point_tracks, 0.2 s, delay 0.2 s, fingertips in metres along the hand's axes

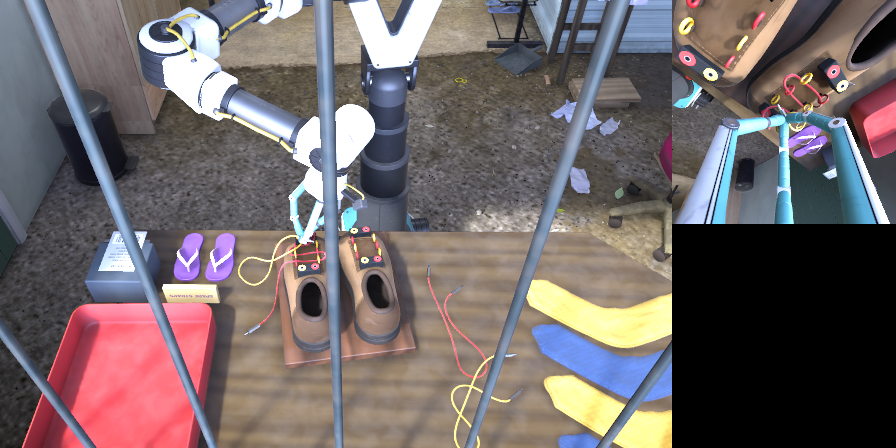R -68 21 1244, -31 63 72, -87 11 -47, 1, tips 0 -5 199, 8 5 199, -5 3 199. Base. Camera 1835, -2 -69 -72
0: (318.9, 195.1, 1.158)
1: (306.8, 232.3, 1.249)
2: (297.9, 233.5, 1.239)
3 thumb: (0.000, -0.005, 0.199)
4 index: (0.008, 0.005, 0.199)
5 middle: (-0.005, 0.003, 0.199)
base: (0.000, 0.000, 0.000)

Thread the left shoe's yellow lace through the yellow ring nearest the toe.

0: (323.6, 198.9, 1.165)
1: (310.7, 235.8, 1.256)
2: (302.2, 237.0, 1.246)
3 thumb: (0.000, 0.000, 0.197)
4 index: (0.000, 0.000, 0.196)
5 middle: (0.002, -0.001, 0.195)
